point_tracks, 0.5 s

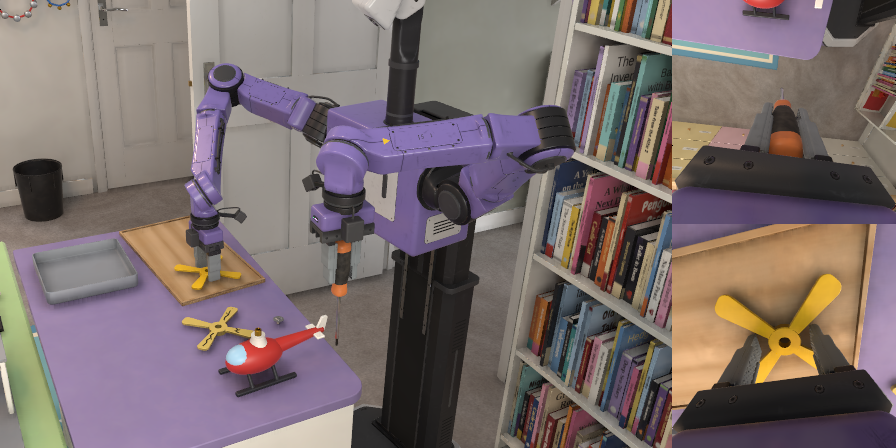R -317 112 1831, -3 90 44, 56 38 -73, 64. L 7 80 1246, -4 90 44, 90 -16 41, 30. Base. Camera 939, 4 -90 -44
0: (204.5, 224.6, 1.778)
1: (199.3, 261.0, 1.861)
2: (214.1, 275.5, 1.800)
10: (342.1, 205.9, 1.193)
11: (352.3, 267.7, 1.257)
12: (325.7, 273.4, 1.236)
base: (0.000, 0.000, 0.000)

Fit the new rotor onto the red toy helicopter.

0: (204.4, 224.4, 1.777)
1: (201.3, 262.9, 1.852)
2: (211.8, 273.1, 1.808)
10: (342.2, 205.7, 1.193)
11: (349.8, 268.1, 1.255)
12: (328.3, 272.7, 1.238)
